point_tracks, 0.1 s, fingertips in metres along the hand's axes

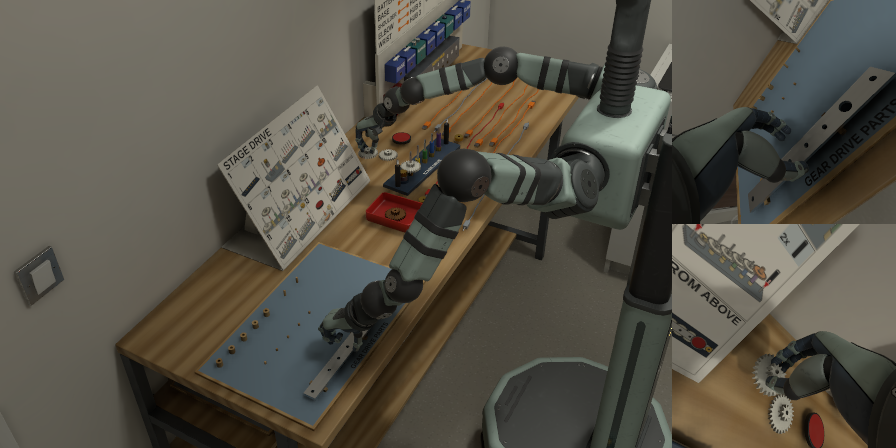R 89 -211 2115, 6 79 61, -75 -37 55, 13, tips 12 25 104, 21 50 106, 5 51 105, -8 34 51. L 16 245 1567, 7 78 62, 85 28 -44, 42, tips 13 -12 104, 20 -67 105, 5 -67 105, -9 -34 55. Base. Camera 1203, -7 -79 -62
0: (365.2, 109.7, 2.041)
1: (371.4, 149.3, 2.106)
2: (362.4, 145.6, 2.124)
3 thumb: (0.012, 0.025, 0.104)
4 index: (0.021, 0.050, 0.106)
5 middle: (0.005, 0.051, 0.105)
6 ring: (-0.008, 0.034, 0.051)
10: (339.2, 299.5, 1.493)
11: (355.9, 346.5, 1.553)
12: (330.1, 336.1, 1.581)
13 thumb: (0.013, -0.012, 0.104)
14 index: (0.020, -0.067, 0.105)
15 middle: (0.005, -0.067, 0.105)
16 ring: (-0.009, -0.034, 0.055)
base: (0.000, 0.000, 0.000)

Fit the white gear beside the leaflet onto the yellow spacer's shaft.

0: (365.5, 94.7, 2.013)
1: (370.0, 134.6, 2.081)
2: (364.4, 132.5, 2.091)
3 thumb: (0.014, 0.043, 0.098)
4 index: (0.018, 0.040, 0.102)
5 middle: (0.005, 0.044, 0.101)
6 ring: (-0.008, 0.034, 0.050)
10: (339.4, 299.4, 1.493)
11: (356.1, 346.5, 1.553)
12: (330.2, 336.0, 1.581)
15 middle: (0.006, -0.067, 0.105)
